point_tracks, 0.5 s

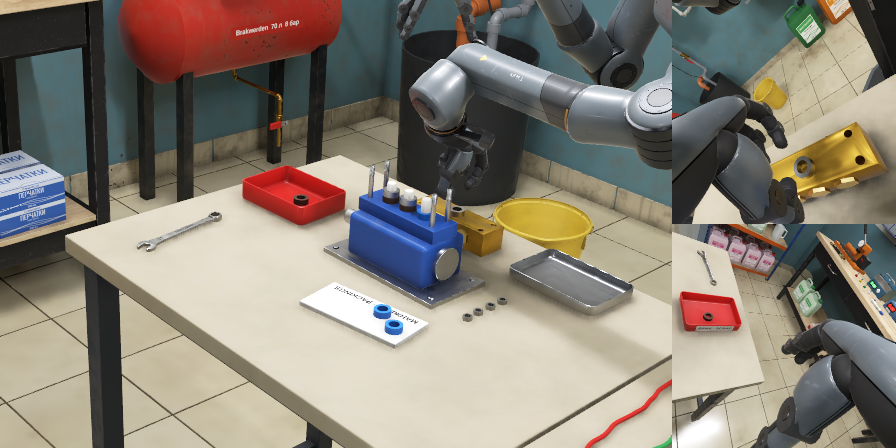R 179 -335 1960, -5 90 43, -100 -6 0, 96, tips 17 -13 122, 29 106 123, 6 107 125, -18 107 121. L 191 -51 1791, -16 86 49, -56 33 -76, 19, tips 17 -21 108, 26 -70 109, 6 -44 75, -13 -41 67. Base. Camera 787, 5 -90 -43
0: (443.6, -37.0, 1.908)
1: (470.2, 33.7, 1.960)
2: (404.0, 29.7, 1.960)
3: (0.017, -0.013, 0.122)
4: (0.029, 0.106, 0.123)
5: (0.006, 0.107, 0.125)
6: (-0.018, 0.107, 0.121)
10: (471.1, 123.3, 1.732)
11: (448.8, 194.7, 1.776)
12: (460.4, 187.0, 1.806)
13: (0.017, -0.021, 0.108)
14: (0.026, -0.070, 0.109)
15: (0.006, -0.044, 0.075)
16: (-0.013, -0.041, 0.067)
base: (0.000, 0.000, 0.000)

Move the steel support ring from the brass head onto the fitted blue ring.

0: (443.6, -36.9, 1.908)
1: (470.2, 33.8, 1.960)
2: (404.0, 29.8, 1.960)
10: (472.4, 134.4, 1.748)
11: (450.0, 204.7, 1.792)
12: (461.5, 197.0, 1.822)
13: (0.017, -0.022, 0.108)
15: (0.006, -0.044, 0.074)
16: (-0.013, -0.041, 0.066)
